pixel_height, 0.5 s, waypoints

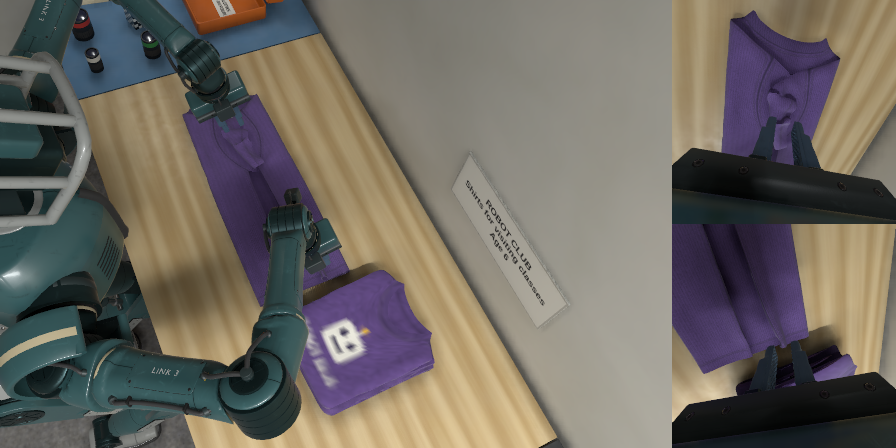R 67 1064 469, 28 95 12, 87 -30 40, 21. L -116 1052 773, 22 97 10, 88 -24 41, 23. Base. Camera 1134, 8 88 46, 100 -10 0

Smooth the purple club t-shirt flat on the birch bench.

R327252091486500534493 L243113100487500528494 B500500500
